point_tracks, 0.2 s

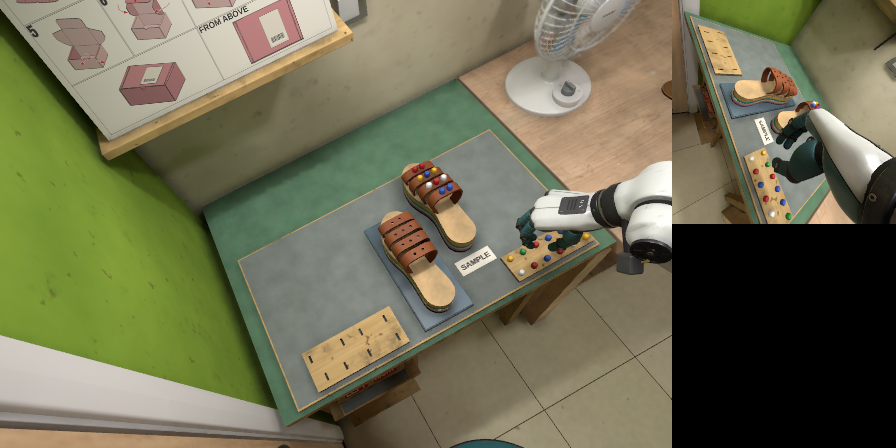R 371 34 749, 17 47 87, -89 -30 34, 20, tips 15 29 124, 24 64 125, 6 65 125, -10 40 66, -22 39 60. Base. Camera 896, -17 -46 -87
0: (561.6, 208.7, 0.645)
1: (553.5, 245.4, 0.743)
2: (529.9, 238.4, 0.756)
3: (0.015, 0.029, 0.124)
4: (0.024, 0.064, 0.125)
5: (0.006, 0.065, 0.125)
6: (-0.010, 0.040, 0.066)
7: (-0.022, 0.039, 0.060)
base: (0.000, 0.000, 0.000)

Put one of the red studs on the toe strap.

0: (562.0, 212.2, 0.663)
1: (553.6, 248.9, 0.759)
2: (531.3, 239.6, 0.775)
3: (0.014, 0.029, 0.124)
4: (0.024, 0.065, 0.125)
5: (0.007, 0.065, 0.125)
6: (-0.010, 0.040, 0.067)
7: (-0.021, 0.039, 0.060)
